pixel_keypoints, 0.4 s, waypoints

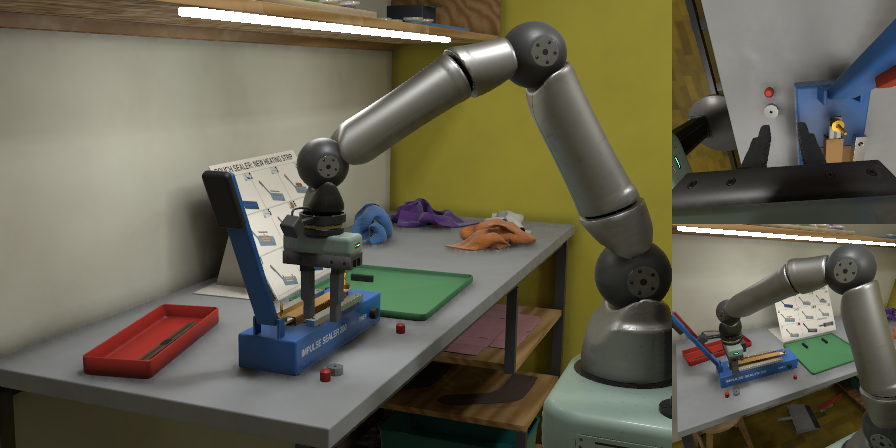R -21 132 1369, -1 99 17, -91 -8 40, 33. Camera 452, 1 -99 -17

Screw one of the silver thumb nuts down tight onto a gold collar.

R499557498514677498483670498
